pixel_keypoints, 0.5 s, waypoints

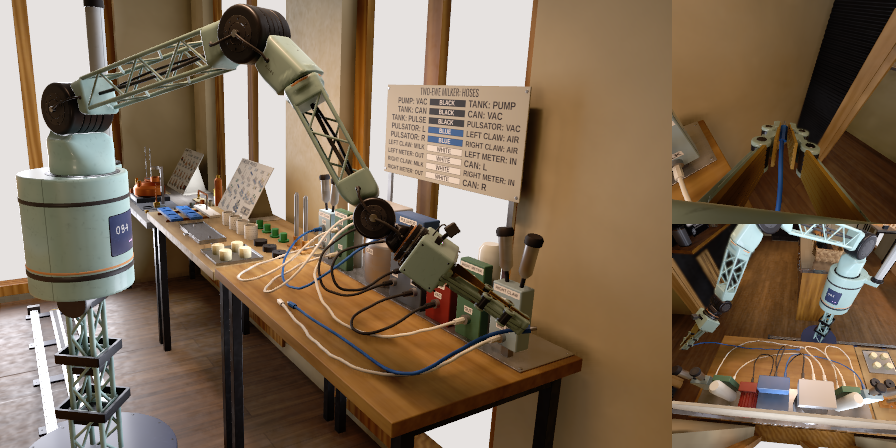R 350 187 1099, 80 58 -12, -29 21 -93, 13. Base. Camera 639, 2 -97 -24

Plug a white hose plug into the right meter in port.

R623567566653610612659614625 B500500500
